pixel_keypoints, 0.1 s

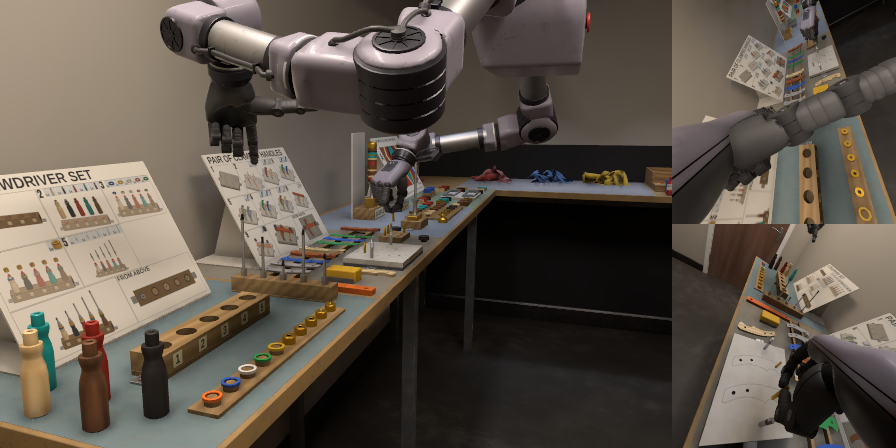R 143 -27 1494, 1 98 18, -73 13 -67, 0, tips 15 38 108, 21 53 109, 5 45 63, -12 42 56, -28 39 52. L -141 -86 902, 3 100 1, 14 0 -99, 76, tips 122 -1 32, 30 -143 97, 5 -40 64, -11 -38 59, -27 -36 55. Base. Camera 1196, 0 -98 -18

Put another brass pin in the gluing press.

R552418464554488465549490464t501505498i500495497m500500500r500500500l500500500 L406301500408411503409420498t500500500i500500500m500500501r500501500l500501501
